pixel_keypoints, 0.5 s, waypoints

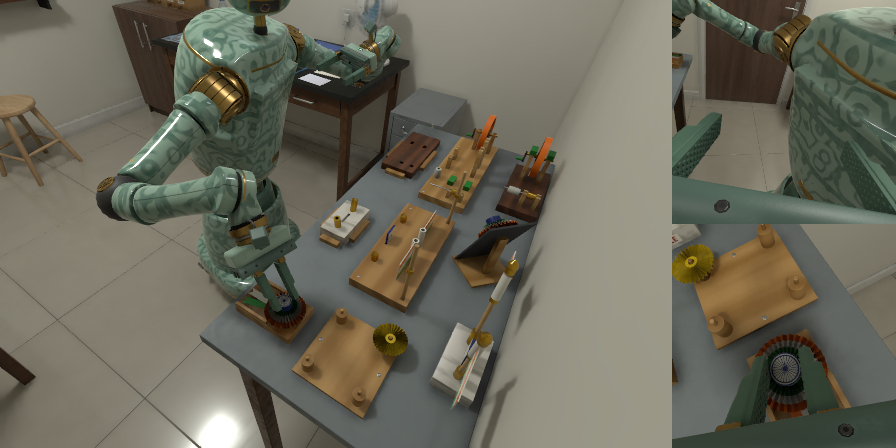R -94 133 629, 38 90 21, -74 44 -51, 28. L -6 -437 1015, -76 57 -29, -63 -57 52, 110. Camera 597, 4 -73 -68

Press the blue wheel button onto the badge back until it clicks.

R419524504462596512432627496 L527248500483263500511286500
